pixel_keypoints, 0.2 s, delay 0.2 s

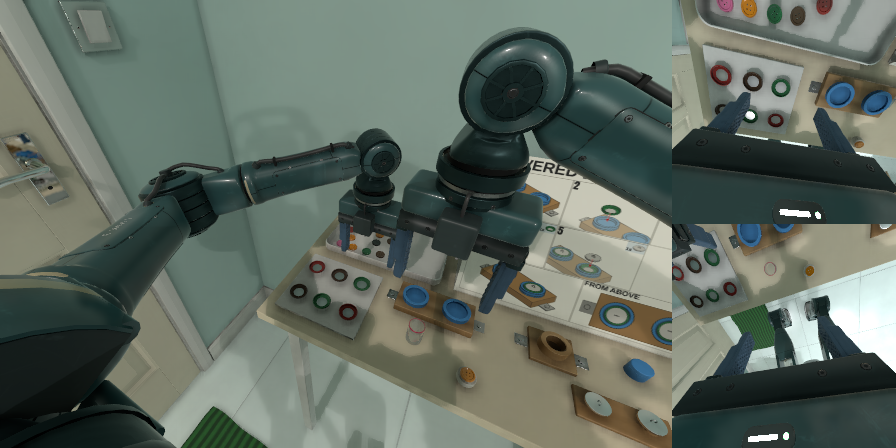R 122 66 321, 0 80 60, 85 32 -42, 88. L 63 56 557, 0 79 61, 88 28 -37, 88. Base. Camera 487, 0 -80 -60

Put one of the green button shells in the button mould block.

R714516548649610517689653561 L529502562540578569512561539 B500500500
